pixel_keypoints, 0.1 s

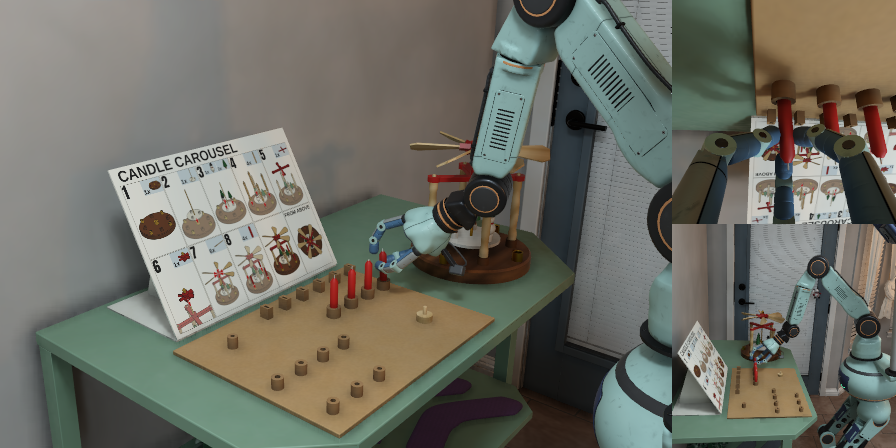R 89 66 1405, -67 49 56, -70 -15 -70, 18, tips 0 -12 146, 11 11 146, -20 12 146. Base. Camera 1436, 2 -94 -35

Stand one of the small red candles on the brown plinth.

R595490496552539492544536500t500507496i494492496m500500500
